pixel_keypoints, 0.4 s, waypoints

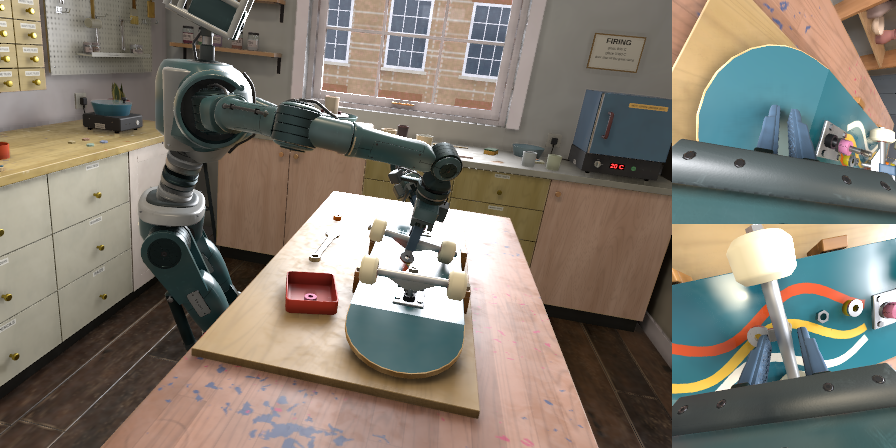R 173 36 1131, -21 77 60, 24 -56 79, 33. L 253 -23 1445, 40 89 -23, 3 -27 -96, 12. Base. Camera 492, 10 -94 -32

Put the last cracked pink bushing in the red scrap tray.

R601427496583505489582486491 L568434501587485498584491504 B500500500
